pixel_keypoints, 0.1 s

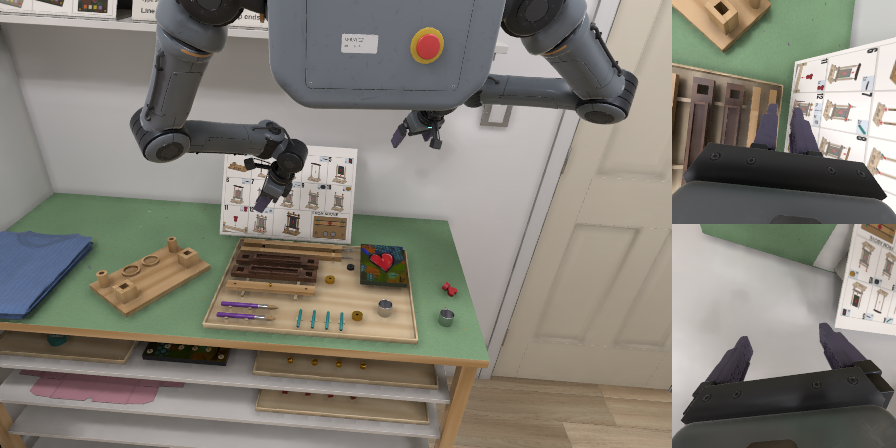R 220 -250 1305, -22 31 92, -92 24 -30, 94. L -216 -57 1274, -51 56 66, 11 -71 70, 21. Base. Camera 1593, 5 -85 -52

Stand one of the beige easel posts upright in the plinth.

R590339500590367500556377500 L448455520428487510425500508 B500500500
